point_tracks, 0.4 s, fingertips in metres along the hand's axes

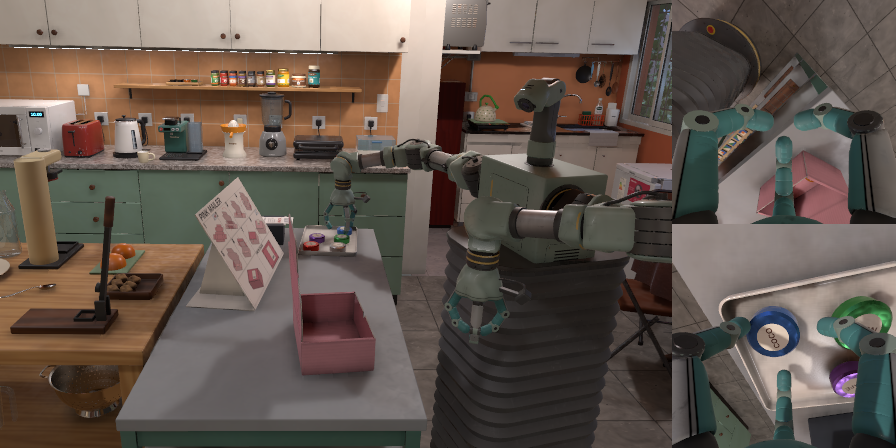R 23 10 2087, -2 95 31, -69 22 -69, 76, tips 0 -47 146, 40 23 146, -40 23 147. L 270 219 1092, -2 95 31, -26 29 -92, 23, tips 0 20 133, 17 -10 133, -17 -10 133. Base. Camera 693, 2 -95 -31
0: (341.8, 194.7, 2.050)
1: (349.7, 222.9, 2.121)
2: (332.2, 228.5, 2.054)
3 thumb: (0.000, -0.047, 0.146)
4 index: (0.040, 0.023, 0.146)
5 middle: (-0.040, 0.023, 0.147)
10: (479.2, 278.3, 1.055)
11: (472.6, 340.1, 1.072)
12: (473.3, 329.5, 1.112)
13 thumb: (0.000, 0.020, 0.133)
14 index: (0.017, -0.010, 0.133)
15 middle: (-0.017, -0.010, 0.133)
base: (0.000, 0.000, 0.000)

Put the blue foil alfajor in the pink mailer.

0: (343.3, 194.3, 2.055)
1: (351.2, 222.4, 2.126)
2: (333.7, 228.1, 2.059)
5 middle: (-0.040, 0.023, 0.146)
10: (479.6, 278.2, 1.055)
11: (472.9, 339.9, 1.072)
12: (473.6, 329.3, 1.112)
13 thumb: (0.000, 0.021, 0.133)
14 index: (0.018, -0.011, 0.133)
15 middle: (-0.017, -0.010, 0.132)
